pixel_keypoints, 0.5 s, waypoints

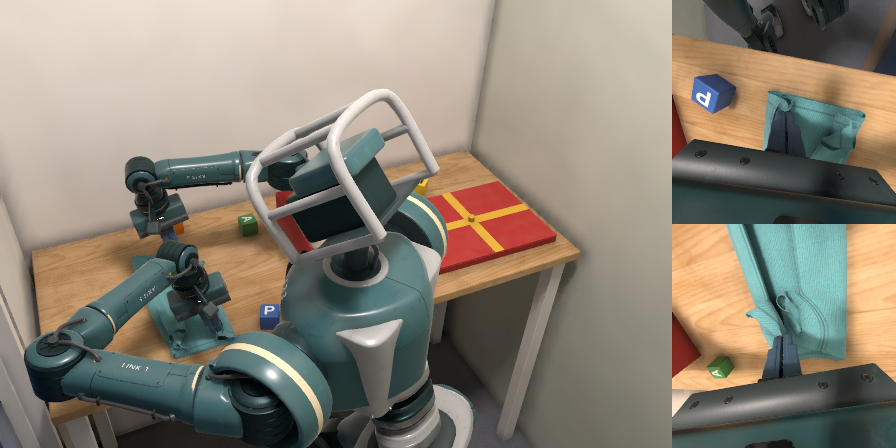R -366 51 1475, 16 72 67, -89 40 -22, 2. L -250 209 1349, 20 70 69, -91 39 -12, 1. Base. Camera 1033, 2 -79 -61

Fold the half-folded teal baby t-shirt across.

R308494504332548504325552505 L352604500372658501379652501 B500500500
